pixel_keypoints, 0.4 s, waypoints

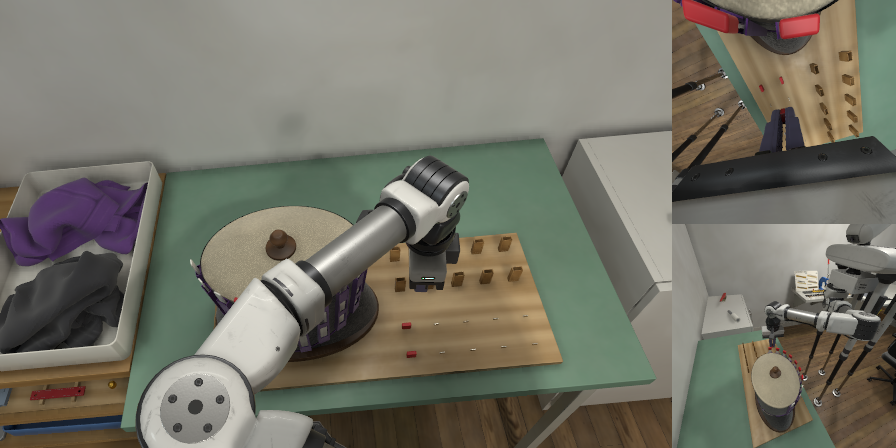R 133 89 786, 6 59 81, 7 -81 58, 6. Base. Camera 868, -6 -60 -79

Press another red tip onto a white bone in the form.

R546459368545547388547528385
